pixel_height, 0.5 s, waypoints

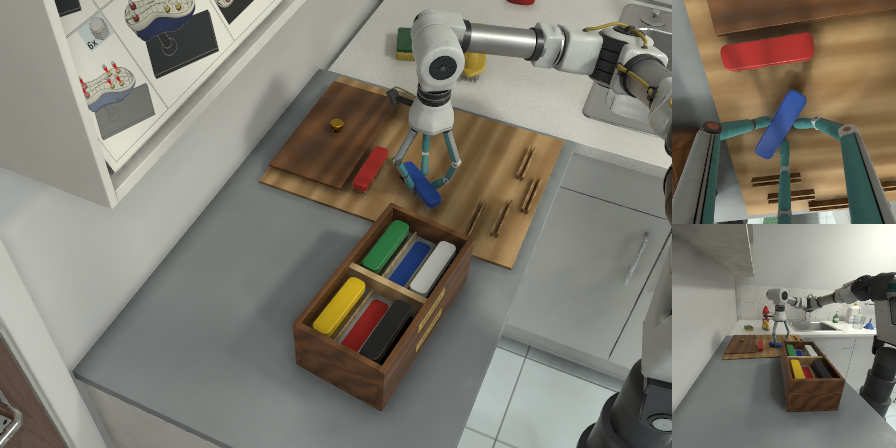R 170 1044 1060, 0 100 0, 89 0 45, 37, tips 0 -29 200, 19 12 199, -19 13 199. Base. Camera 1087, 0 74 67, 100 0 0

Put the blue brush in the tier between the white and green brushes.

R423178043500500500483t500508498i495495498m503495499 B500500500
